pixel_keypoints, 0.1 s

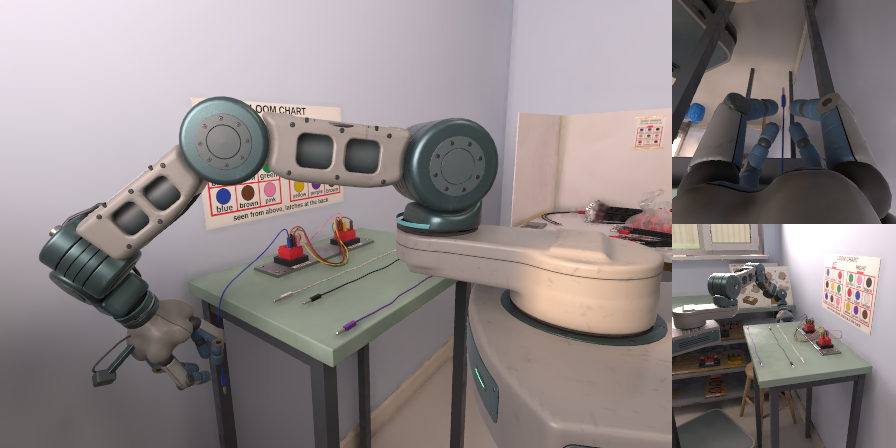R -240 250 649, 36 71 60, -23 -56 80, 28, tips 0 -24 158, 23 0 157, 0 23 157, -23 0 157. Base. Camera 1120, -4 -98 -22

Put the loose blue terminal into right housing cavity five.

R330668519371734523373703515t500500500i500500500m500500500r500500500 B500500500
